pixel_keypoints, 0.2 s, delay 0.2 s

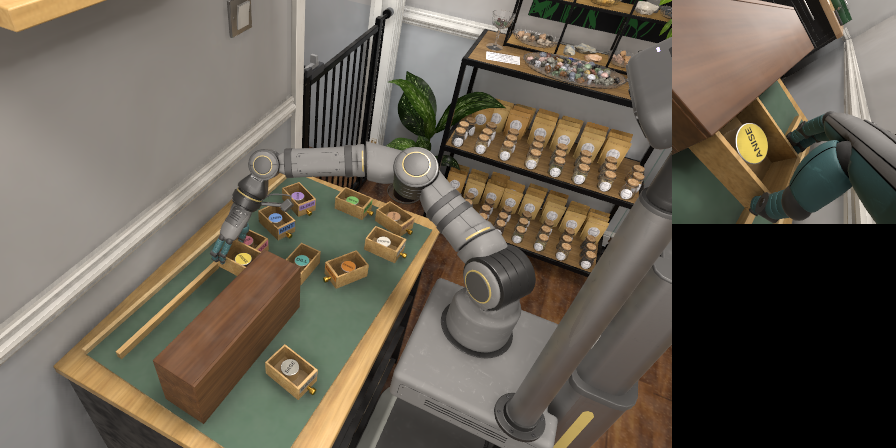R -236 60 1102, -24 64 73, -51 56 -66, 52, tips 13 8 105, 17 72 105, 4 73 105. Base. Camera 939, 7 -73 -68

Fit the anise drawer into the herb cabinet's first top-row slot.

R409495491412535487396558496t501529494i499481497m500490498 B500500500
